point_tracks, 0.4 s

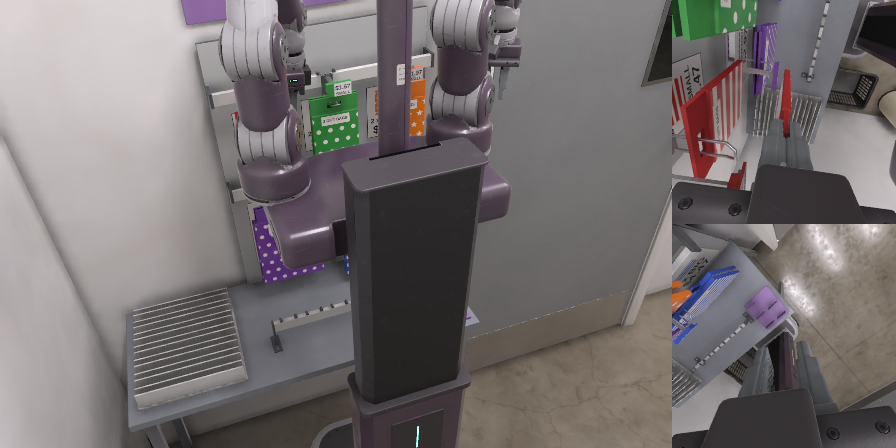R 369 -308 1298, 7 79 61, 97 8 -21, 26. L -105 -240 1240, -4 78 63, 28 61 -74, 4. Base. Camera 1184, -6 -79 -61
0: (498.1, 41.3, 1.225)
1: (482.2, 91.5, 1.303)
2: (502.2, 92.1, 1.293)
10: (287.5, 64.6, 1.165)
11: (289.5, 118.4, 1.231)
12: (287.1, 113.3, 1.249)
base: (0.000, 0.000, 0.000)

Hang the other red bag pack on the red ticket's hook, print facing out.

10: (286.7, 63.9, 1.170)
11: (288.4, 117.1, 1.238)
12: (286.5, 112.9, 1.253)
